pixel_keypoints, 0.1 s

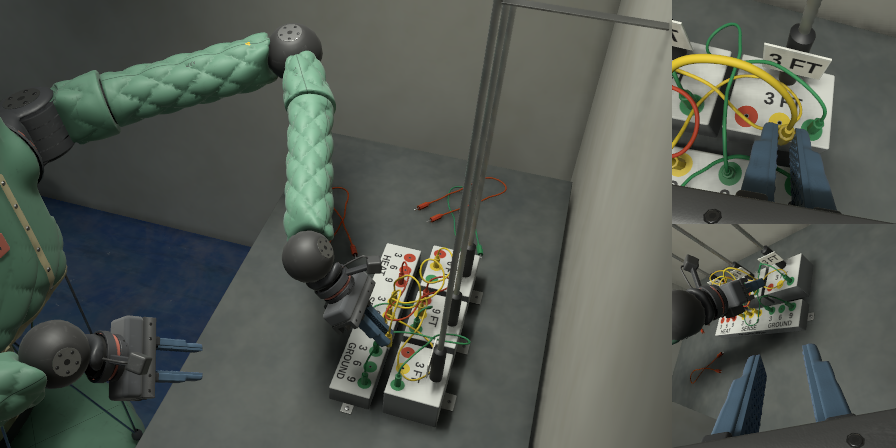R -211 203 1165, 74 16 66, 5 95 -30, 31. L 85 199 1419, 64 69 34, -31 64 -70, 11. Base. Camera 1249, 1 -74 -68

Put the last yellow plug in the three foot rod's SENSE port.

R282698500 L517604497557677500560665494 B500500500
